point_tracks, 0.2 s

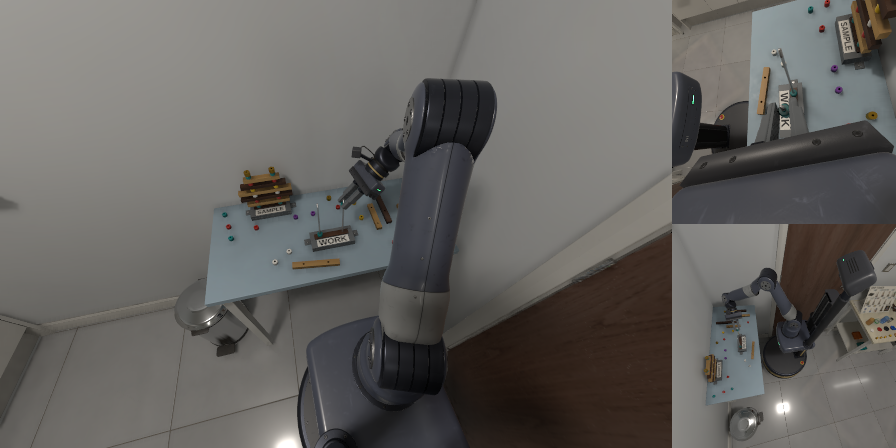R 25 -65 734, -66 64 39, -39 -74 55, 17. Base. Head -14 53. Camera 720, 0 -61 -79
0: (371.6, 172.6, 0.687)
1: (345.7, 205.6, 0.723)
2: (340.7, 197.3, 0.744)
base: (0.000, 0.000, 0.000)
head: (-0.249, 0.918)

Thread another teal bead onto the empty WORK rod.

0: (369.6, 184.5, 0.724)
1: (344.0, 213.4, 0.765)
2: (341.4, 208.9, 0.776)
